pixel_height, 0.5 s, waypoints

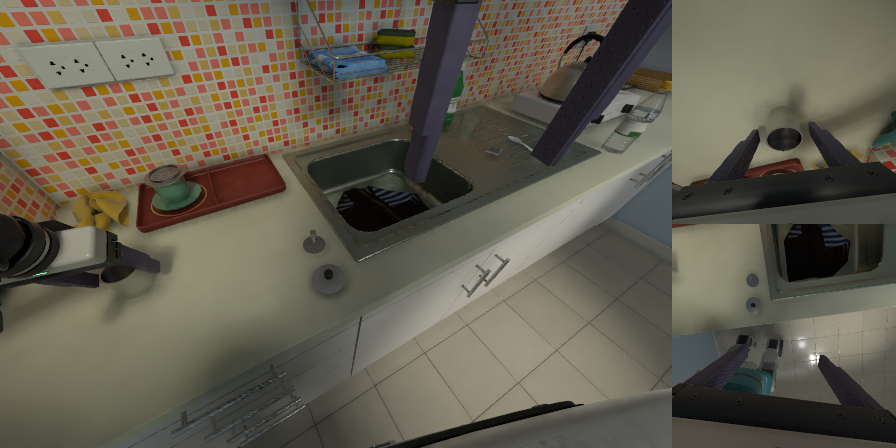R 140 117 202, 0 100 0, 98 0 20, 128. L -395 385 246, -13 91 40, -95 0 -30, 90. Base. Head -12 46. Camera 432, 0 72 70, 100 0 0

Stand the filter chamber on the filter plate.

L125273039500500500500 E500500
